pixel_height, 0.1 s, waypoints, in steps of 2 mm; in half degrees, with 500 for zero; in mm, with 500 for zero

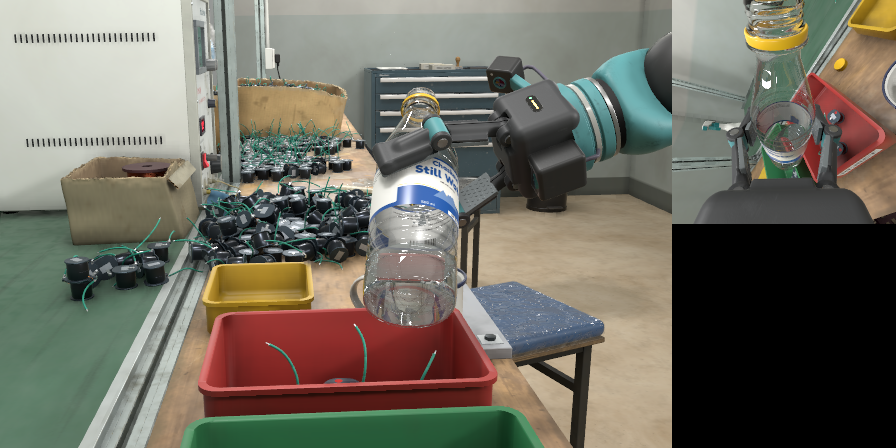R 49 113 550, -94 34 -3, 27 80 53, 61. Camera 1060, 0 24 97, 100 1 0

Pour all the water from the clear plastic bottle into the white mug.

R394214463474509499497
